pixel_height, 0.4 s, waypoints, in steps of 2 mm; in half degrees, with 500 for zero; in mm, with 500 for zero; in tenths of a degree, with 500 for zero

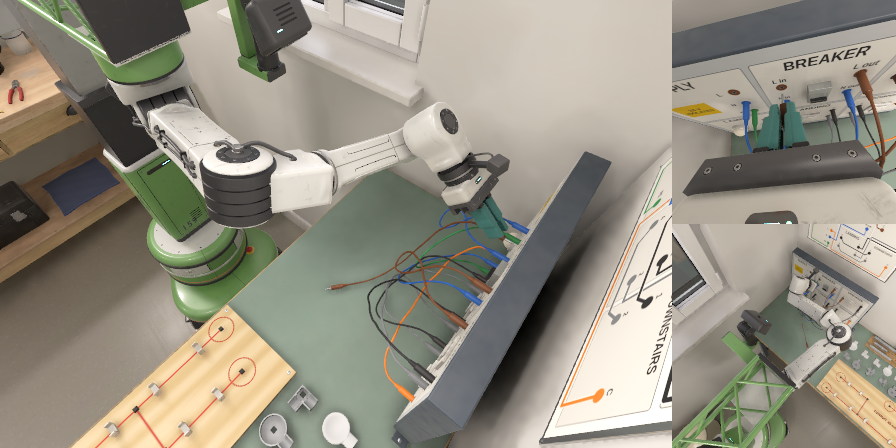R 291 529 363, 58 64 -50, -65 0 -76, 10. Base. Camera 1691, -2 81 58, 100 2 0

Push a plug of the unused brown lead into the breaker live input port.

R505233581500500500490 B500500500
